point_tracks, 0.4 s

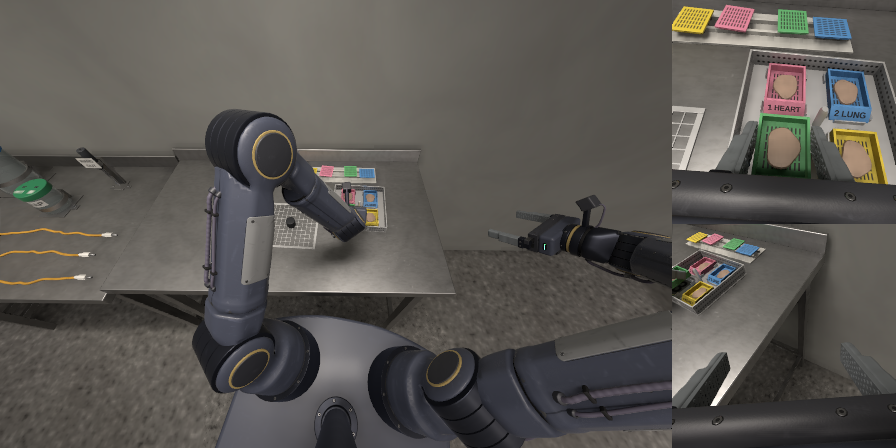R 465 0 605, -42 -25 87, 86 -43 29, 110. L 41 -53 777, 5 -25 97, 100 5 -4, 51. Base. Camera 656, 0 -57 -82
0: (565.9, 236.2, 0.500)
1: (491.5, 233.6, 0.586)
2: (521.9, 213.1, 0.624)
10: (346.8, 215.1, 0.661)
11: (357.0, 208.3, 0.776)
12: (336.5, 207.2, 0.778)
base: (0.000, 0.000, 0.000)

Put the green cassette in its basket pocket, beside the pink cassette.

0: (565.9, 236.3, 0.500)
1: (491.5, 233.7, 0.586)
2: (521.9, 213.1, 0.624)
10: (346.3, 219.1, 0.679)
11: (355.9, 211.9, 0.793)
12: (337.0, 210.9, 0.796)
